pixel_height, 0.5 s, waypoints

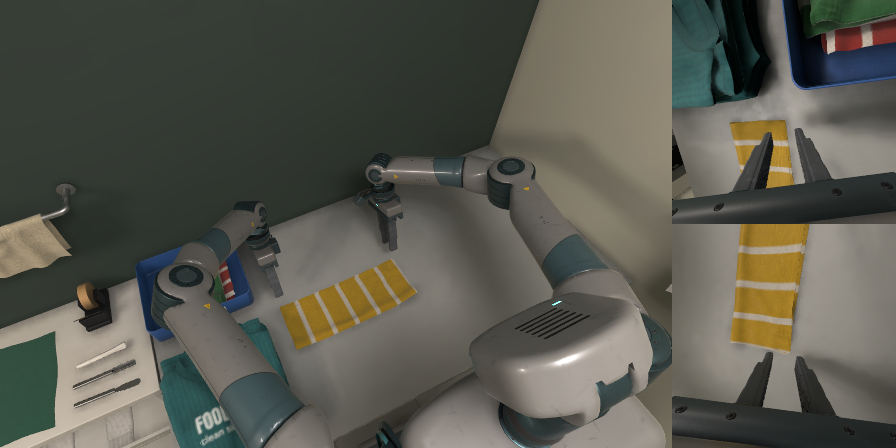R 129 1040 718, 14 94 -31, -40 34 85, 36. L -212 1040 567, 15 94 -30, -40 34 85, 36. Base. Camera 1119, -3 79 61, 100 4 0

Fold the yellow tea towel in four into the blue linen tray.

R383234105509463521502 L304293104520460508502 B500500500
